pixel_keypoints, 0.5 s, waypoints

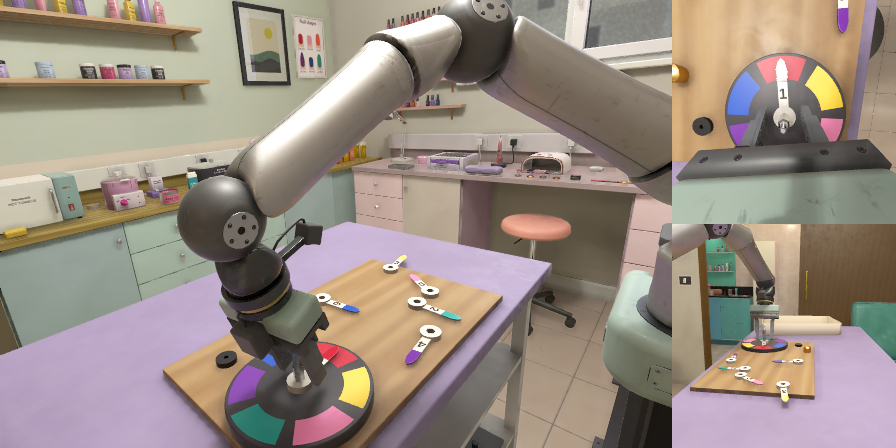R -45 175 454, 26 80 54, 82 12 -56, 44. Camera 351, -6 -95 -30

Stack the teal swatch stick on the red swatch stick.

R461552572462660531509651593
